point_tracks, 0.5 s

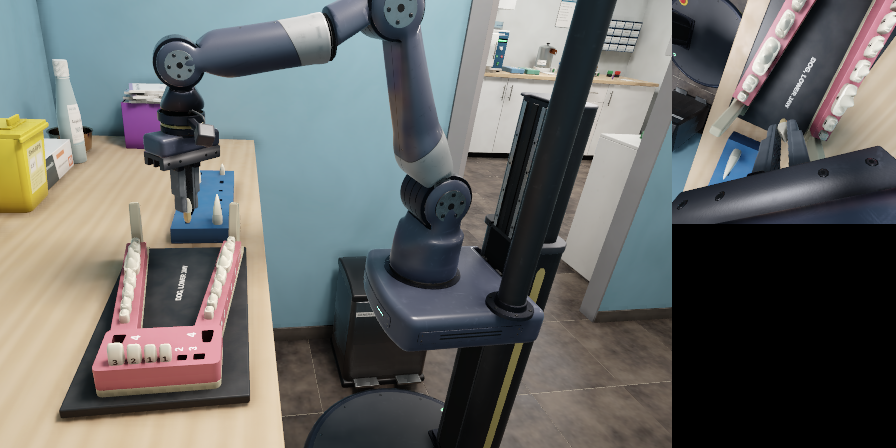R -249 -36 768, -9 90 43, -57 31 -76, 12. Base. Camera 453, 8 -90 -42
0: (181.5, 130.4, 0.717)
1: (193.1, 198.8, 0.780)
2: (177.6, 204.0, 0.756)
base: (0.000, 0.000, 0.000)

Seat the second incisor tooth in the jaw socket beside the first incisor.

0: (177.5, 151.4, 0.617)
1: (186.2, 228.6, 0.677)
2: (178.8, 234.4, 0.659)
